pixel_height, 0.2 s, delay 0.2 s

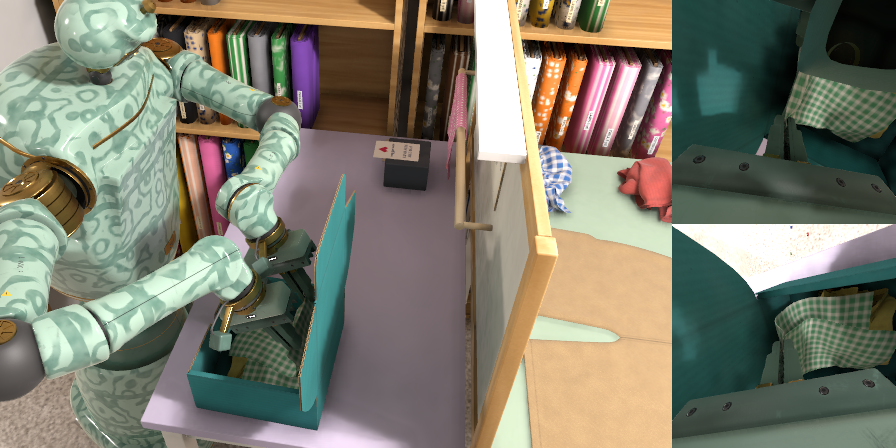R -72 795 605, 50 87 -1, -85 49 17, 3. L -50 791 707, 46 87 -15, -86 48 17, 4. Base. Camera 944, 0 66 75, 100 0 0

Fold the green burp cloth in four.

R290339153500500502502 L305291157501500501497 B500500500
